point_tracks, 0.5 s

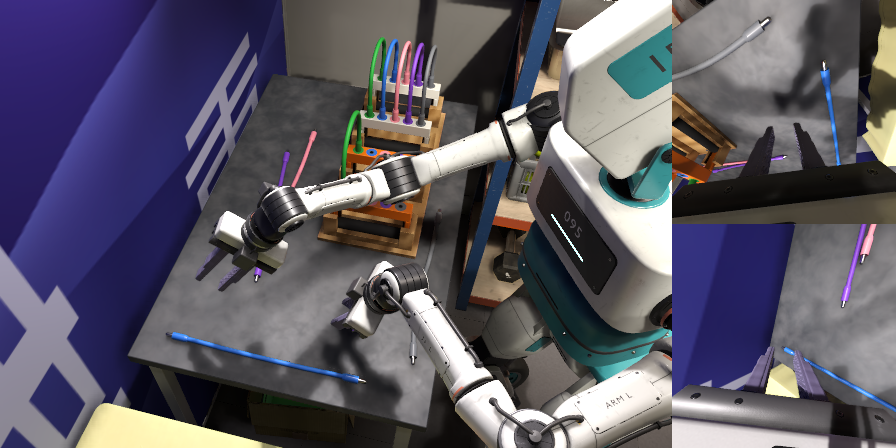R -234 103 1168, -58 49 64, 80 46 37, 36. L 16 175 1198, -36 31 88, -47 76 -45, 36. Base. Camera 1120, 0 -64 -77
0: (242.7, 247.7, 1.091)
1: (198.9, 270.8, 1.158)
2: (224.9, 283.5, 1.179)
10: (367.9, 300.6, 1.092)
11: (336.3, 324.7, 1.185)
12: (349.6, 300.9, 1.211)
base: (0.000, 0.000, 0.000)

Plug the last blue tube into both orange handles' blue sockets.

0: (243.3, 246.9, 1.092)
1: (199.5, 270.0, 1.159)
2: (225.4, 282.7, 1.180)
10: (368.0, 300.5, 1.092)
11: (336.4, 324.5, 1.185)
12: (349.7, 300.7, 1.211)
base: (0.061, 0.002, 0.067)
